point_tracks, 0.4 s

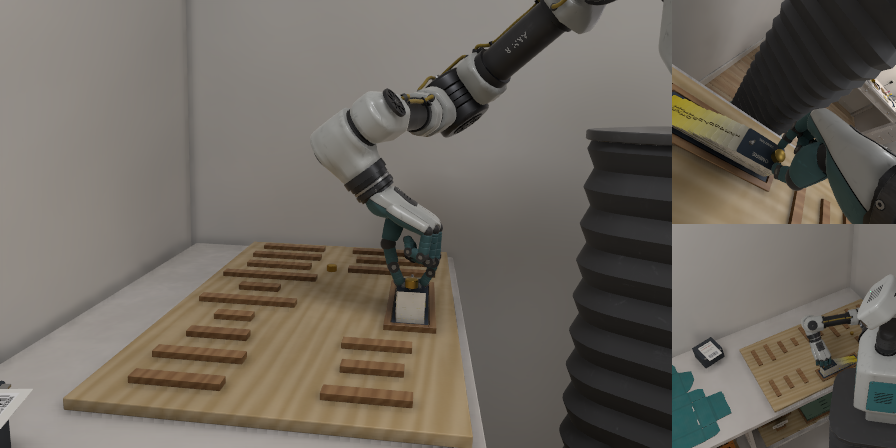R 112 77 909, -1 98 19, 99 4 -14, 12, tips 13 28 124, 17 65 126, 7 45 70, -10 42 62, -21 41 56. Base. Camera 341, 2 -98 -20
0: (414.0, 194.8, 0.886)
1: (400.3, 275.2, 0.911)
2: (422.4, 276.3, 0.907)
3: (0.013, 0.028, 0.124)
4: (0.017, 0.065, 0.126)
5: (0.007, 0.045, 0.070)
6: (-0.010, 0.042, 0.062)
7: (-0.021, 0.041, 0.056)
base: (0.000, 0.000, 0.000)

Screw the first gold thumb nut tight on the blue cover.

0: (414.1, 194.7, 0.886)
1: (404.5, 275.4, 0.910)
2: (418.3, 276.1, 0.907)
3: (0.007, 0.042, 0.123)
4: (0.026, 0.051, 0.124)
5: (0.006, 0.045, 0.070)
6: (-0.010, 0.042, 0.061)
